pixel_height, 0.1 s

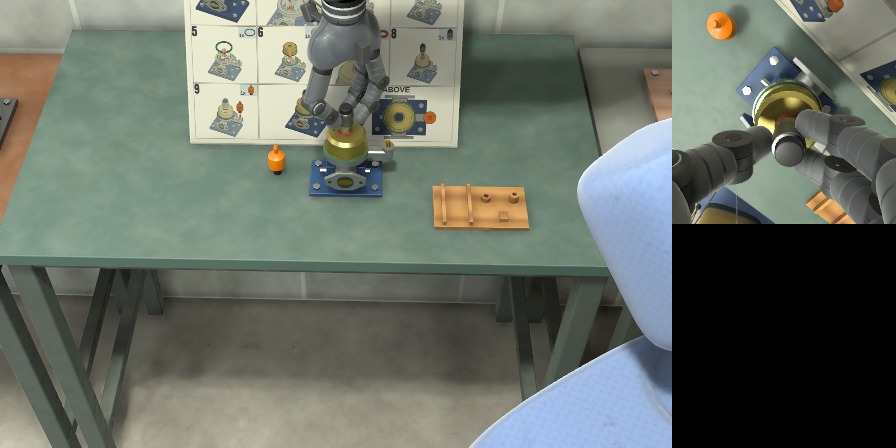R -1 923 1039, -1 100 0, 79 1 61, 14, tips 0 -19 176, 15 17 178, -15 18 178. Base. Camera 1070, -1 75 66, 100 1 0

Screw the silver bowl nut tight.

R343111147499555499486t500514494i500488495m500489495 B500500500
